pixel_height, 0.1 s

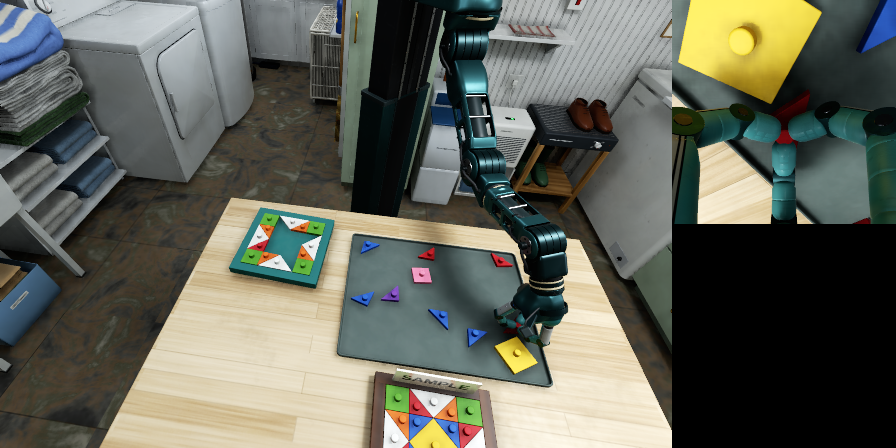R 449 719 358, 0 100 0, -33 0 94, 9, tips 0 -12 136, 11 6 136, -11 7 136. Base. Camera 732, 3 73 69, 100 -4 0

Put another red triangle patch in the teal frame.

R518321039500497500491t500513491i482490484m517490484 B500500500
